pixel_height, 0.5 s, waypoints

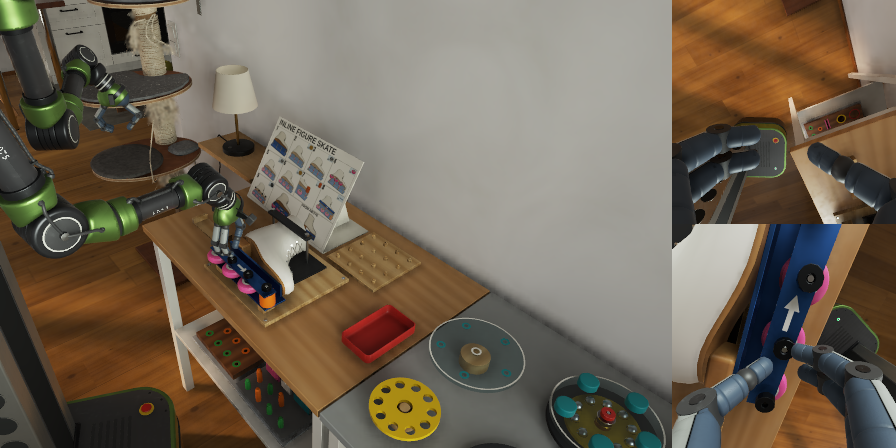R -253 827 1098, -2 100 -3, -43 -4 -90, 20, tips 0 -19 144, 12 15 146, -12 20 147. L -671 711 1555, 0 100 0, 98 0 22, 38, tips 0 28 129, 12 -27 131, -12 -27 130. Base. Camera 960, 2 56 83, 100 -3 0

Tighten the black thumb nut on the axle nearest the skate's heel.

R227239148505390501508t500497501i500507501m500503500 L120130249500500500500t500499500i500500500m500500500 B500500500
